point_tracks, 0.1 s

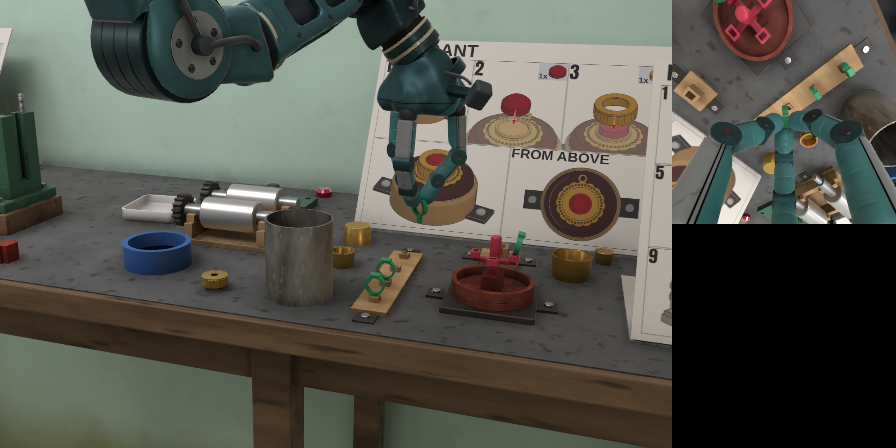R 94 -38 834, -1 95 30, -100 0 -4, 4, tips 0 -10 153, 12 7 153, -7 4 152. Base. Camera 317, 1 -96 -29
0: (421.6, 84.4, 0.798)
1: (427.3, 189.7, 0.834)
2: (406.5, 189.7, 0.833)
3: (0.000, -0.010, 0.153)
4: (0.012, 0.007, 0.153)
5: (-0.007, 0.004, 0.152)
base: (0.000, 0.000, 0.000)

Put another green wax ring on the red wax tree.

0: (429.5, 80.0, 0.792)
1: (432.8, 186.9, 0.825)
2: (415.2, 186.1, 0.828)
3: (0.000, -0.004, 0.150)
4: (0.005, 0.001, 0.149)
5: (-0.003, 0.002, 0.150)
